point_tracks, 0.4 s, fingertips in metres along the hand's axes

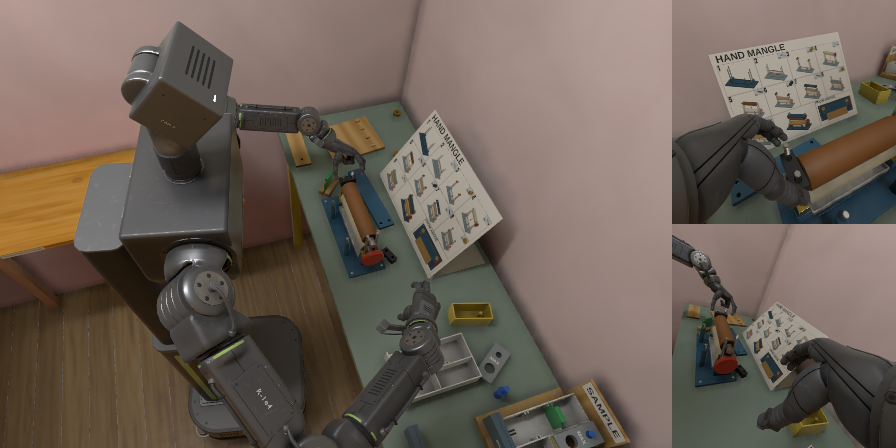R 169 180 1033, -17 16 97, 49 -84 22, 67, tips 13 0 105, 20 79 106, 5 79 106, -8 34 55, -18 33 50. L 39 -151 1353, 11 90 43, -97 20 -16, 66, tips 12 0 105, 20 -79 106, 6 -79 105, -8 -33 55, -18 -33 50. Base. Camera 2050, 3 -55 -83
0: (427.0, 301.6, 0.917)
1: (399.2, 317.4, 1.024)
2: (416.1, 284.5, 1.043)
3 thumb: (0.013, 0.000, 0.105)
4 index: (0.020, 0.079, 0.106)
5 middle: (0.005, 0.079, 0.106)
6 ring: (-0.008, 0.034, 0.055)
7 little: (-0.018, 0.033, 0.050)
10: (343.7, 134.5, 1.301)
11: (334.1, 175.9, 1.346)
12: (361.5, 170.7, 1.360)
13 thumb: (0.012, 0.000, 0.105)
14 index: (0.020, -0.079, 0.106)
15 middle: (0.006, -0.079, 0.105)
16 ring: (-0.008, -0.033, 0.055)
17 little: (-0.018, -0.033, 0.050)
base: (0.000, 0.000, 0.000)

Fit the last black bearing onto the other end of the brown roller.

0: (427.1, 301.7, 0.917)
1: (399.2, 317.6, 1.024)
2: (416.3, 284.5, 1.043)
7 little: (-0.018, 0.033, 0.049)
10: (365.1, 142.6, 1.247)
11: (348.2, 182.6, 1.298)
12: (377.8, 183.0, 1.301)
14 index: (0.020, -0.079, 0.105)
16 ring: (-0.009, -0.034, 0.055)
